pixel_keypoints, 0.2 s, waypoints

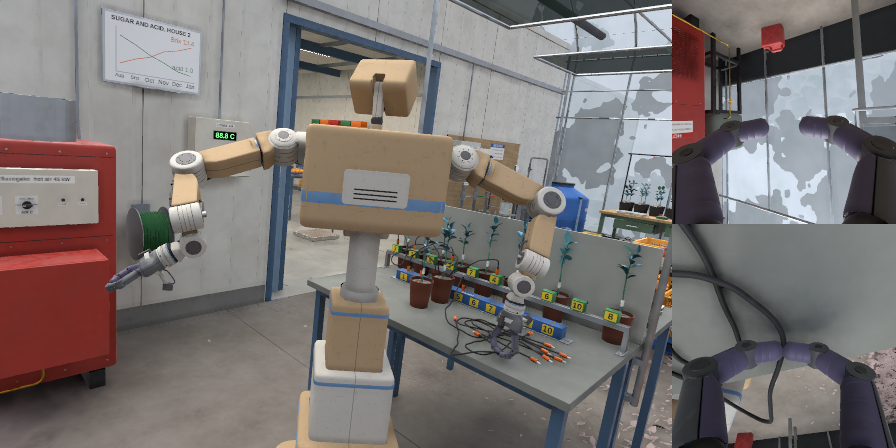R 509 411 1363, -22 97 13, 36 20 -91, 0, tips 0 -9 130, 0 6 131. L -582 157 1121, -88 46 -14, 25 20 -95, 25, tips 0 21 130, 0 -20 131. Base. Camera 625, 9 -98 -18

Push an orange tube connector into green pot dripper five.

R676605518659656513664660513t500508495i500487492 L316557500271595497275585503t500500500i500499500 B500500500
